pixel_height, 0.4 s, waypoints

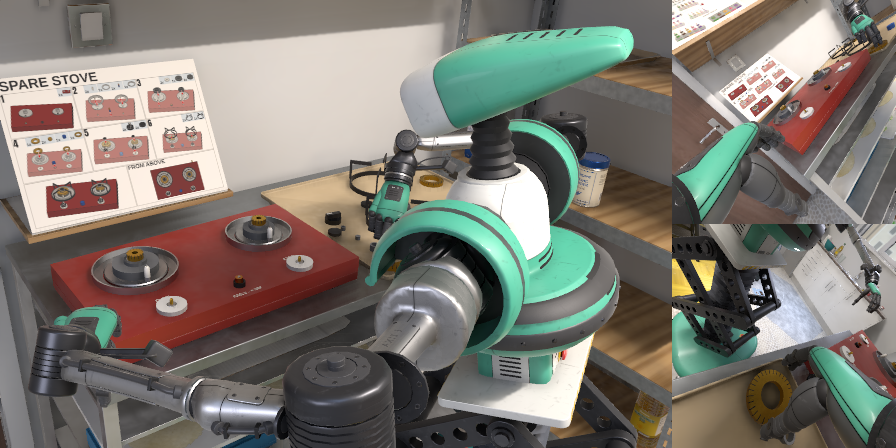R 158 688 1288, -1 100 1, -28 0 -96, 89, tips 15 -6 125, 24 99 126, 6 99 126, -10 40 66, -21 39 60. L -284 608 762, -6 92 39, 13 39 -91, 90, tips 15 6 125, 21 -99 126, 4 -99 125, -12 -100 122, -28 -99 104. Base. Camera 729, 2 44 90, 100 -5 0

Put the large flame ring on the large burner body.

R392255019500501500499t500500500m500500500r500500499l501500499 L107362121t500500500i500500500m500500500r500500500l500499500 B500500500
